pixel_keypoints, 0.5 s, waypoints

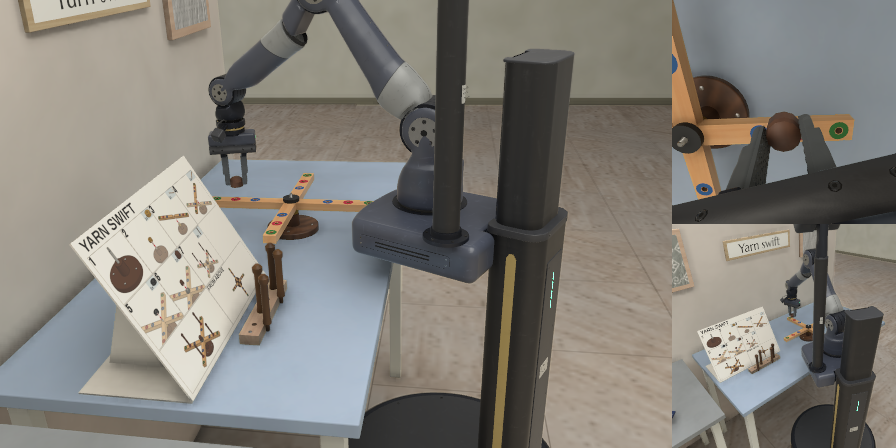R -248 -111 1617, 3 92 40, -100 6 -7, 31. Base. Camera 670, -4 -92 -39

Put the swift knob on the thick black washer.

R439354503450422507434427499 B500500500
